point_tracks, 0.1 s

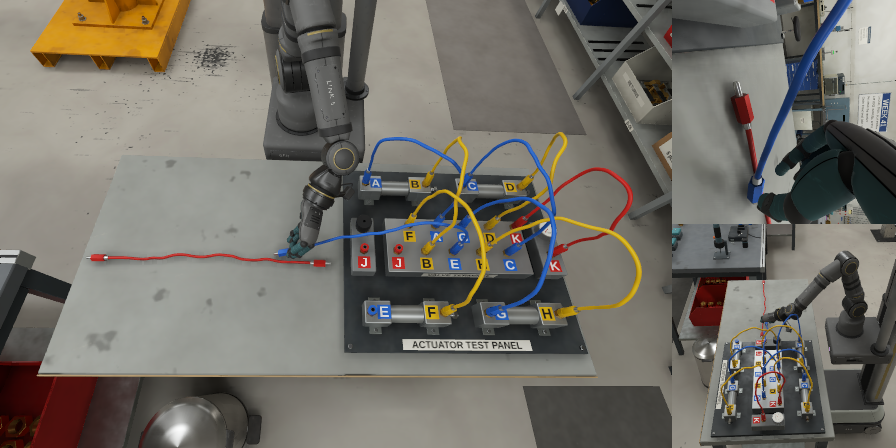R -97 48 668, -63 45 64, 3 83 -56, 12, tips 12 22 104, 13 57 105, 6 36 63. Base. Camera 1482, 5 -44 -89
0: (323.5, 219.7, 0.592)
1: (290.0, 238.9, 0.677)
2: (289.3, 252.1, 0.659)
3: (0.012, 0.022, 0.104)
4: (0.013, 0.057, 0.105)
5: (0.006, 0.036, 0.063)
base: (0.000, 0.000, 0.000)

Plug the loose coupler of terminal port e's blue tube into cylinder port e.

0: (318.5, 220.5, 0.611)
1: (286.7, 242.9, 0.693)
2: (285.1, 255.0, 0.672)
3: (0.013, 0.022, 0.104)
4: (0.012, 0.058, 0.105)
